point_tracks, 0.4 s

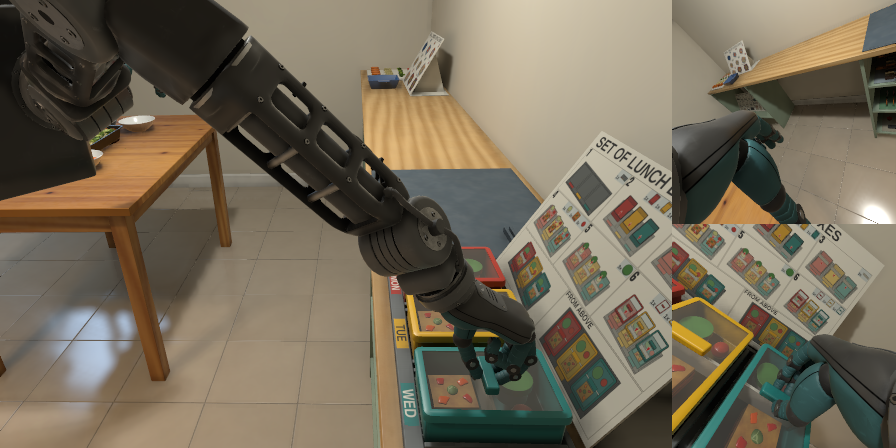R 186 177 581, 6 89 45, 100 -3 -6, 11, tips 15 34 124, 24 59 126, 6 60 125, -10 43 56. L -543 -357 1334, 3 90 44, -71 33 -62, 96, tips 15 12 123, 21 -106 124, 4 -106 125, -13 -107 122. Base. Camera 495, -3 -90 -44
0: (497.1, 286.6, 0.527)
1: (474.6, 368.5, 0.582)
2: (500.4, 368.2, 0.580)
3: (0.015, 0.034, 0.124)
4: (0.024, 0.059, 0.126)
5: (0.006, 0.060, 0.125)
6: (-0.010, 0.043, 0.056)
10: (131.7, 50.2, 1.281)
11: (120.5, 99.0, 1.298)
12: (160.5, 92.2, 1.370)
13: (0.015, 0.012, 0.123)
14: (0.021, -0.106, 0.124)
15: (0.004, -0.106, 0.125)
16: (-0.013, -0.107, 0.122)
base: (0.000, 0.000, 0.000)

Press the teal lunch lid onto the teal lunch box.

0: (493.9, 295.1, 0.532)
1: (475.6, 375.4, 0.587)
2: (492.1, 375.3, 0.586)
3: (0.017, 0.050, 0.118)
4: (0.022, 0.050, 0.122)
5: (0.006, 0.052, 0.122)
10: (131.1, 49.7, 1.282)
11: (119.9, 98.5, 1.300)
12: (159.9, 91.7, 1.372)
